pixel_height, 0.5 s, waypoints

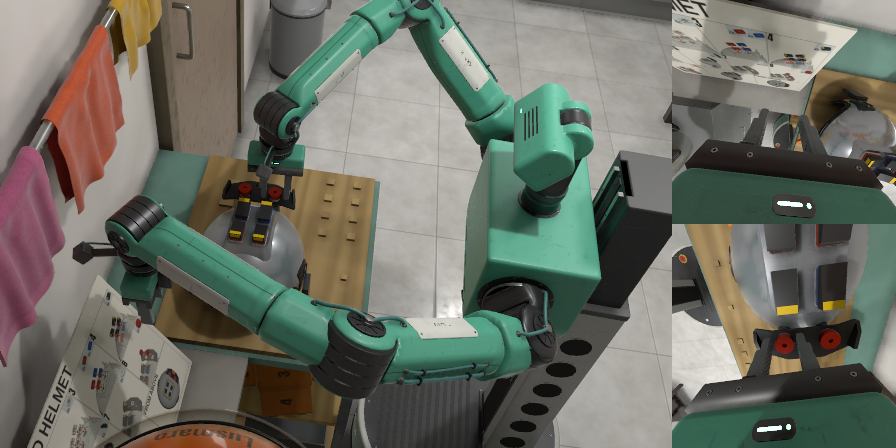R -21 1096 1026, 1 100 -1, -100 1 4, 36. L -215 1038 689, 0 100 0, 11 0 99, 45. Base. Camera 1350, 7 75 65, 100 -10 0

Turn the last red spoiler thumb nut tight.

R275191252499383501500 L151304312 B500500500
